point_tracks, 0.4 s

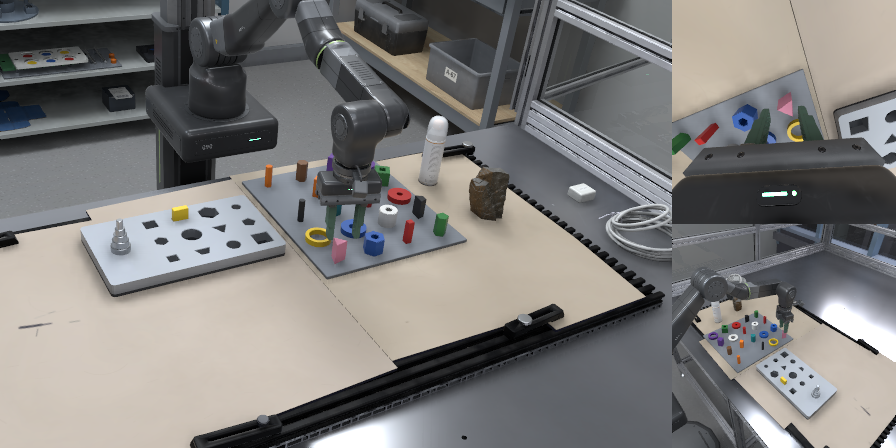R 13 14 1511, -10 83 54, -97 5 -25, 40. Base. Camera 1732, 10 -84 -54
0: (349.2, 175.0, 1.446)
1: (357.4, 229.6, 1.519)
2: (326.7, 231.2, 1.504)
base: (0.000, 0.000, 0.000)

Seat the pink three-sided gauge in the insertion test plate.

0: (348.8, 177.1, 1.448)
1: (356.8, 231.7, 1.521)
2: (326.2, 233.1, 1.506)
